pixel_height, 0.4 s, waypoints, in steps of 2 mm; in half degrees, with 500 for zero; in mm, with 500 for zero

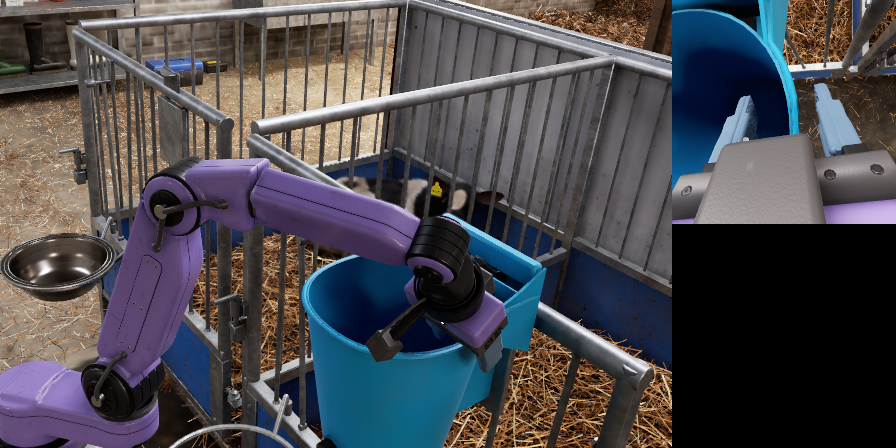R 183 494 688, 32 81 49, 70 14 -70, 56. Camera 1725, 3 46 89, 100 -7 0

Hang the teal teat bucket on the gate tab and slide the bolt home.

R464308647500500500511
